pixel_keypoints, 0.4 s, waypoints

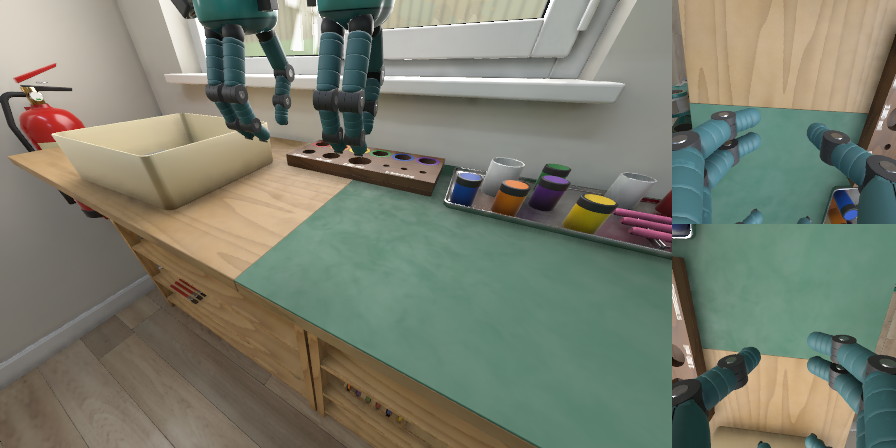R 25 -105 250, 5 74 67, -40 63 -66, 38, tips 0 -28 146, 12 27 147, -12 27 147. L -89 -136 292, 6 74 67, 42 -63 65, 38, tips 0 28 145, 12 -27 146, -12 -27 147. Base. Head 25 35. Camera 211, 0 -82 -57

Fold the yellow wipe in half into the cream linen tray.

R523130504t500500500i500501500m500500501 L398148505443335498418354509t500500500i500499501m500500500 B496429500 E499500
